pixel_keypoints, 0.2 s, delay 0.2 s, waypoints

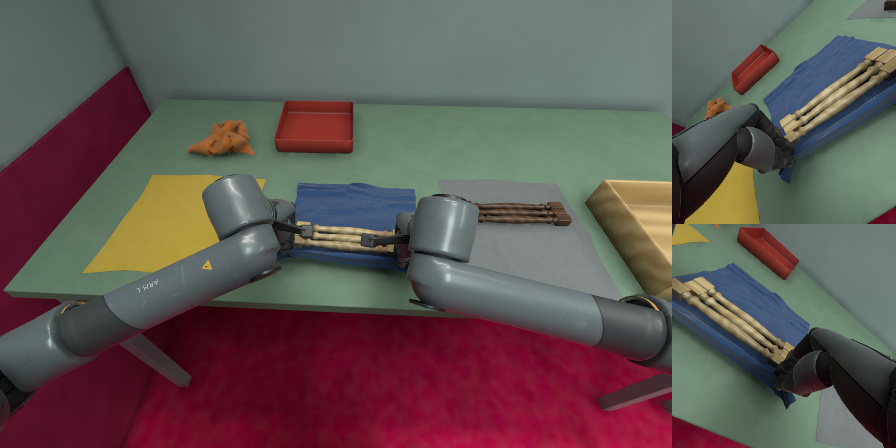R 125 63 594, -1 70 72, 12 -71 69, 0, tips 16 39 125, 24 51 125, 6 50 126, -13 48 121. L -98 40 614, 1 70 71, -11 71 -70, 0, tips 16 -38 125, 24 -50 125, 6 -49 125, -13 -47 121. Base. Head 0 49. Camera 536, 0 -66 -75

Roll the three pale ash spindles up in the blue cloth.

R576458520565539504564528506t501515495i499491497m500495498r500500500 L443442515449524500451513501t501486496i500506498m500504498r500499501 B500500501 E500500
